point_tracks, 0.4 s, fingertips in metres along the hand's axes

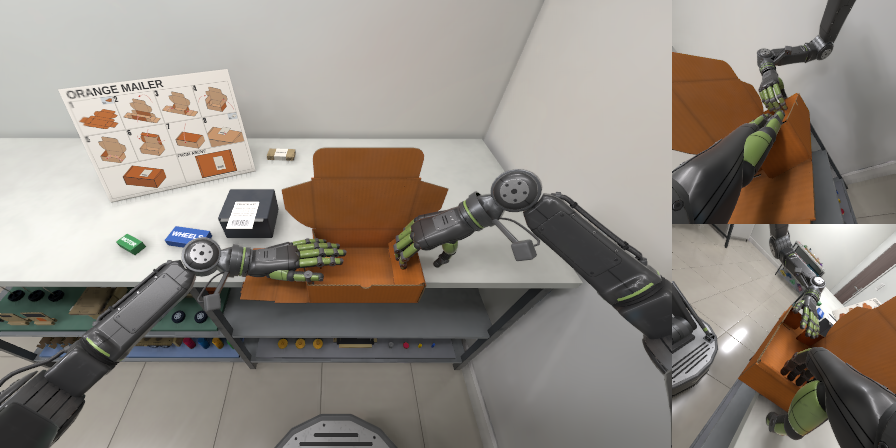R 181 81 573, -3 65 76, -100 -2 -2, 56, tips 15 13 124, 21 84 125, 4 83 125, -13 82 121, -27 83 109. L -62 134 602, 54 59 60, -82 52 22, 30, tips 55 -104 75, 27 -143 97, 4 -153 102, -17 -145 97, -40 -122 86. Base. Head 0 47. Camera 1337, 0 -68 -73
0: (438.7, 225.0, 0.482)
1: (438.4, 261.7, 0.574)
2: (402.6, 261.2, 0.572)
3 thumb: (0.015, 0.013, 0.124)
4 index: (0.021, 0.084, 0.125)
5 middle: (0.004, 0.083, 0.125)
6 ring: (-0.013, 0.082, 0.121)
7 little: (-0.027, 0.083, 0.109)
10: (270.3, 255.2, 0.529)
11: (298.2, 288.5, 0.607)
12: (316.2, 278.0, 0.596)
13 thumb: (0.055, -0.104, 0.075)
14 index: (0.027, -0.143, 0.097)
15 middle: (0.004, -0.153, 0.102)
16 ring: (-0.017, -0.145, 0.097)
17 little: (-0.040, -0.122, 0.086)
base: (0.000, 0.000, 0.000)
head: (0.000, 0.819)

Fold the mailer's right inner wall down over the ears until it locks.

0: (428.9, 228.1, 0.504)
1: (429.1, 261.3, 0.599)
2: (396.9, 261.0, 0.598)
3 thumb: (0.015, 0.018, 0.124)
4 index: (0.021, 0.083, 0.125)
5 middle: (0.004, 0.084, 0.125)
6 ring: (-0.013, 0.077, 0.121)
7 little: (-0.027, 0.076, 0.109)
10: (272.2, 258.7, 0.538)
11: (298.1, 293.0, 0.613)
12: (316.3, 282.7, 0.604)
13 thumb: (0.054, -0.104, 0.076)
16 ring: (-0.018, -0.145, 0.098)
17 little: (-0.040, -0.113, 0.094)
